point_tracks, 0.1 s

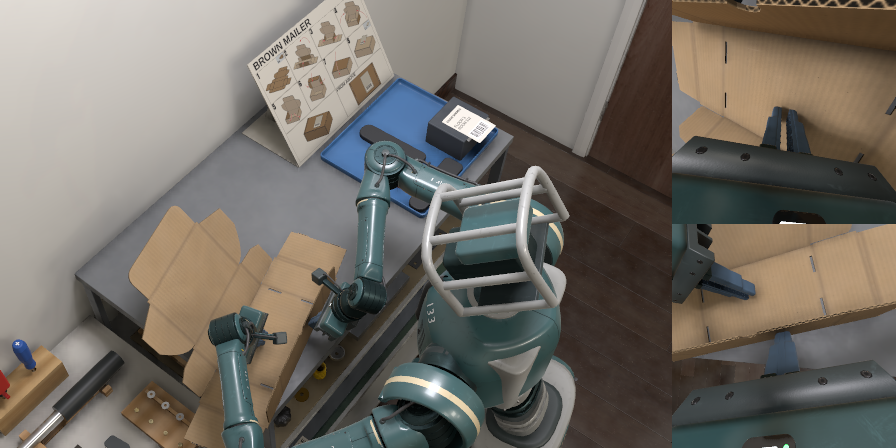R -44 211 1839, -50 34 80, 38 -74 55, 0. L -163 246 1866, 22 18 96, -33 94 -10, 9. Base. Camera 1666, 2 -60 -80
0: (343.1, 307.0, 1.744)
1: (312.8, 325.6, 1.834)
2: (316.4, 318.0, 1.845)
10: (241.7, 333.1, 1.751)
11: (257.4, 342.7, 1.864)
12: (262.0, 330.0, 1.867)
base: (0.000, 0.000, 0.000)

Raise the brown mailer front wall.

0: (342.6, 298.3, 1.748)
1: (322.8, 325.6, 1.839)
2: (326.4, 318.2, 1.851)
10: (243.1, 335.8, 1.762)
11: (259.4, 346.4, 1.874)
12: (264.2, 332.9, 1.878)
